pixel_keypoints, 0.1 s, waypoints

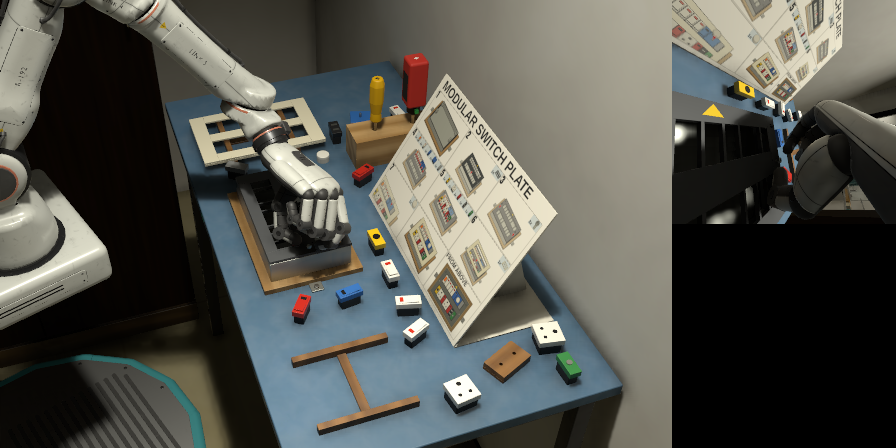R -52 47 1564, -9 98 19, 89 16 -42, 14, tips 24 40 155, 25 90 157, 9 61 105, -14 57 93, -30 55 84. Base. Camera 1155, -1 -74 -67

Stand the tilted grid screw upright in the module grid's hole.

R475433496463529496478533497t501501501i500500500m500500500r500500500l500500500
